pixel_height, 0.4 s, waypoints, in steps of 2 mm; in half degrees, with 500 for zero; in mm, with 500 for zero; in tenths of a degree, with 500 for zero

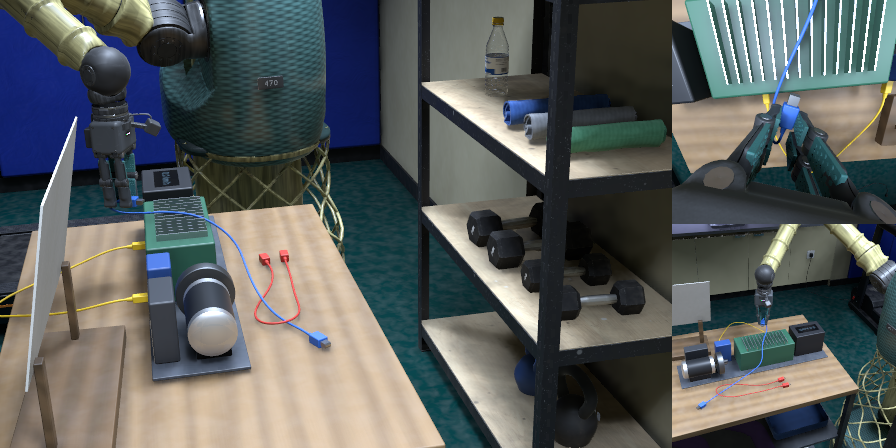R -415 563 1679, 1 100 0, -18 0 -98, 18. Base. Camera 1530, -1 35 94, 100 3 0

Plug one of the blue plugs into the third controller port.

R094229453500474501495 B500500500
